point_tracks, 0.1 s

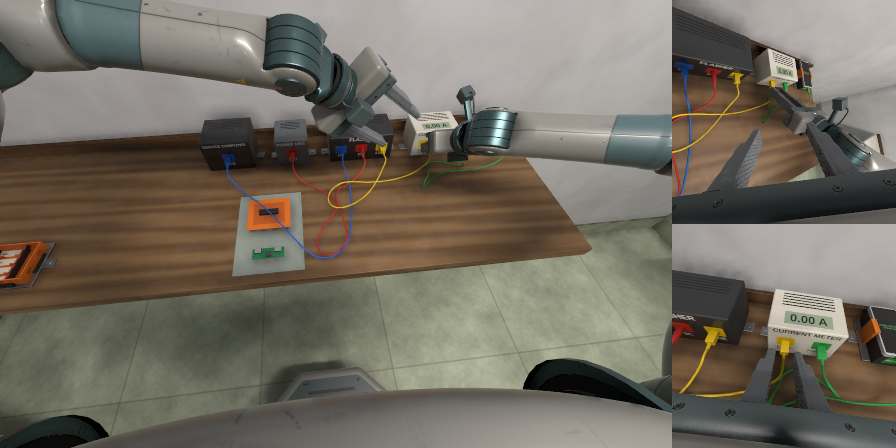R 258 -209 751, -8 -17 98, 99 -9 7, 28. L 115 -189 534, 65 6 75, 68 -48 -55, 70. Base. Camera 566, 0 -57 -82
0: (452.2, 140.8, 0.633)
1: (421.6, 146.7, 0.749)
2: (438.7, 145.5, 0.752)
10: (358.0, 101.0, 0.444)
11: (414.3, 108.5, 0.509)
12: (377.0, 140.3, 0.559)
base: (0.000, 0.000, 0.000)

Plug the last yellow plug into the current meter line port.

0: (465.2, 128.0, 0.577)
1: (424.0, 136.9, 0.692)
2: (454.3, 134.9, 0.697)
10: (358.8, 89.1, 0.427)
11: (416.9, 98.5, 0.492)
12: (378.1, 132.2, 0.542)
